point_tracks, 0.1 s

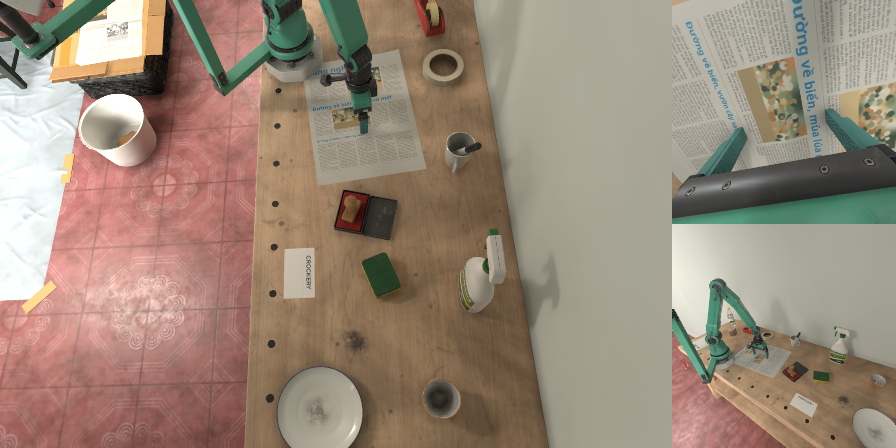R 68 -312 1294, 8 36 93, -14 -92 37, 109. Camera 1108, -8 -36 -93
0: (358.1, 83.1, 1.182)
1: (363.1, 130.4, 1.270)
2: (355.9, 91.6, 1.318)

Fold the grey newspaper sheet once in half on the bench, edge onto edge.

0: (358.3, 83.8, 1.186)
1: (363.3, 131.0, 1.273)
2: (356.1, 92.2, 1.321)
